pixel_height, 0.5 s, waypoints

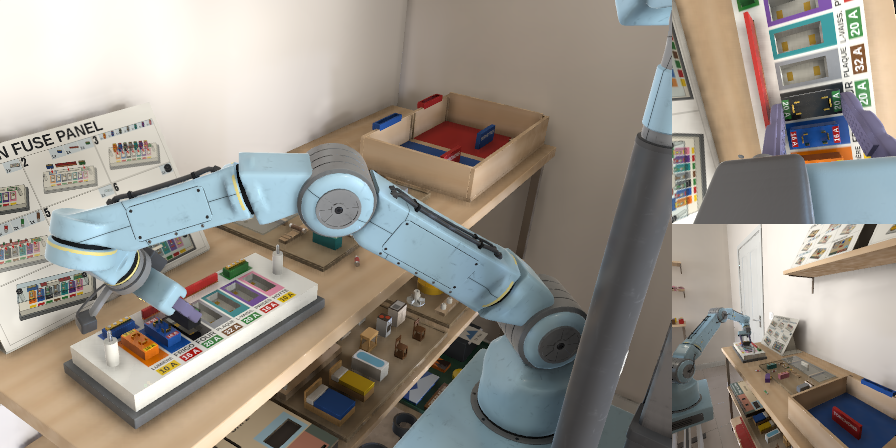R -225 589 852, 39 78 49, 77 1 -64, 55. Base. Camera 677, 2 47 88, 100 -5 0

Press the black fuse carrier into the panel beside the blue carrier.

R167300083499499499491 B500500500
